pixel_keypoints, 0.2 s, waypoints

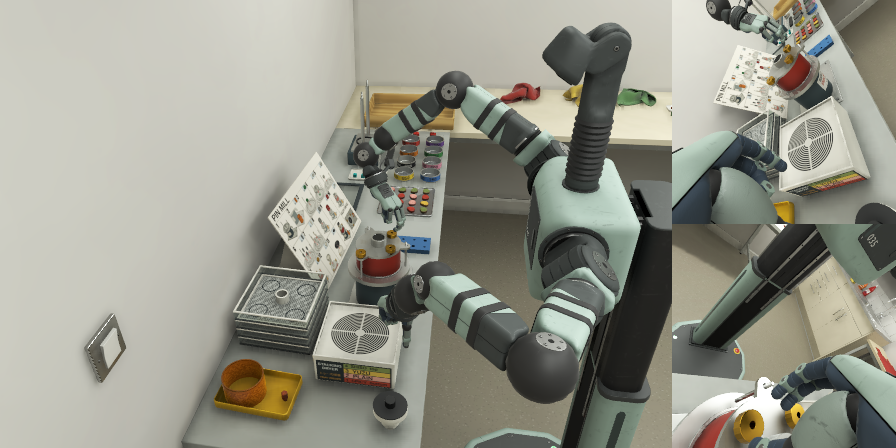R 155 -2 1578, 5 84 55, 56 43 -71, 35, tips 12 15 104, 20 63 105, 5 63 105, -8 34 55. L 127 216 1161, 5 83 55, 31 51 -80, 41, tips 13 -2 104, 12 -76 106, 5 -37 63, -8 -34 56. Base. Camera 1118, -5 -83 -55

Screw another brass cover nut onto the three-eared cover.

R555442499547491501562506498t500500500i500500500m500500500r500500500 L561588500567669502556643498t500500500i500501500m500500501r500500499 B500500500
